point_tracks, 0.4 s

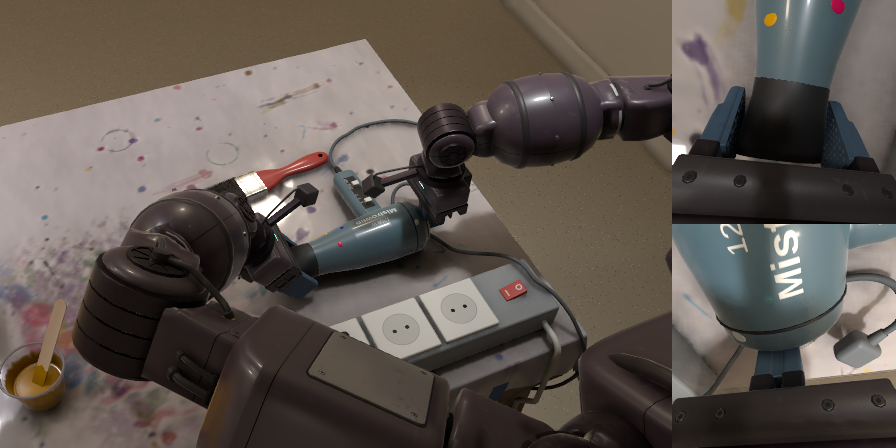R 147 -9 1184, -2 65 76, -39 -71 59, 0. L -62 67 1138, 49 37 79, 41 70 -59, 63. Camera 936, 3 -65 -76
0: (440.4, 162.4, 1.093)
1: (433.7, 222.0, 1.179)
2: (427.6, 212.9, 1.190)
10: (245.9, 239.1, 1.043)
11: (303.8, 289.2, 1.113)
12: (282.3, 247.9, 1.162)

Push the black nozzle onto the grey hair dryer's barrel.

0: (441.5, 163.2, 1.092)
1: (434.7, 223.0, 1.178)
2: (428.4, 213.7, 1.190)
10: (244.8, 238.7, 1.043)
11: (301.7, 286.9, 1.115)
12: (283.8, 250.2, 1.158)
